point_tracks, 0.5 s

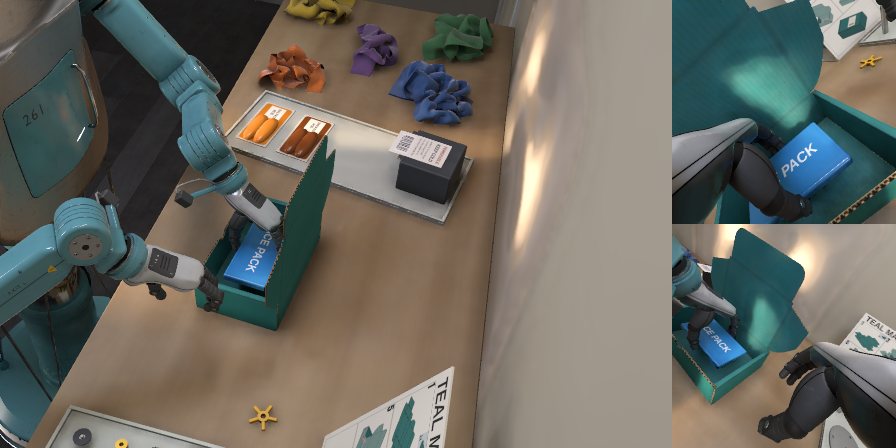R -231 111 1091, -5 53 85, 99 11 -1, 59, tips 15 9 124, 21 84 126, 4 84 125. L -139 48 1283, -9 73 68, -95 -26 16, 75, tips 15 -5 124, 21 -94 126, 4 -94 125. Base. Camera 1883, 7 -69 -72
0: (172.9, 257.2, 0.990)
1: (158.6, 292.4, 1.092)
2: (209.9, 298.2, 1.091)
3: (0.015, 0.009, 0.124)
4: (0.021, 0.084, 0.126)
5: (0.004, 0.084, 0.125)
10: (258.9, 199.9, 1.201)
11: (233.5, 242.7, 1.291)
12: (282.6, 256.8, 1.276)
13: (0.015, -0.005, 0.124)
14: (0.021, -0.094, 0.126)
15: (0.004, -0.094, 0.125)
base: (0.000, 0.000, 0.000)

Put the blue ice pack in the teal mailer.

0: (172.8, 257.2, 0.990)
1: (158.4, 292.3, 1.092)
2: (210.1, 298.1, 1.091)
3: (0.016, 0.009, 0.124)
10: (260.2, 215.9, 1.230)
11: (238.7, 257.8, 1.318)
12: (279.8, 269.7, 1.305)
13: (0.015, -0.006, 0.124)
14: (0.021, -0.093, 0.126)
